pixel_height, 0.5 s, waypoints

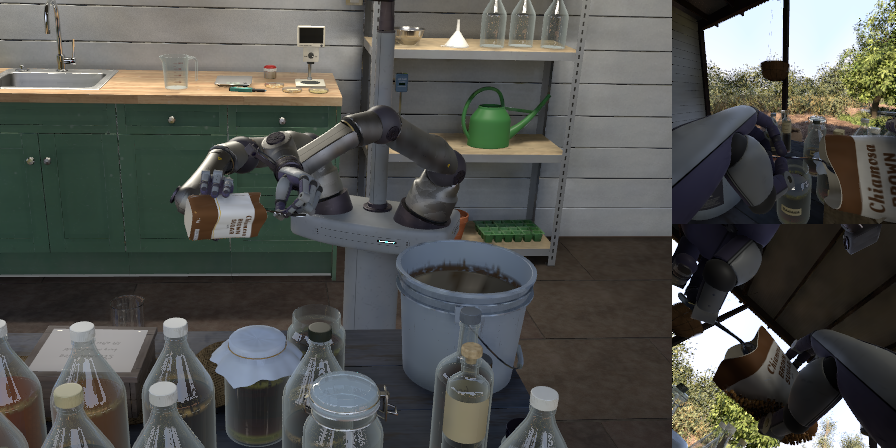R -219 538 1488, 6 11 -99, 15 -98 -10, 78, tips 18 1 137, 27 97 139, 5 93 138, -16 96 134. L -82 562 1515, -18 65 -73, -71 43 56, 0, tips 18 -41 112, 24 -58 113, 6 -37 101, -11 -28 77. Camera 856, 1 35 94, 100 -3 0

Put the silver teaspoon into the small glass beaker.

R217211318500500500484t499517500i500496500m500492499r500499500 L287220294t500500499i500501499m500499503r500500501
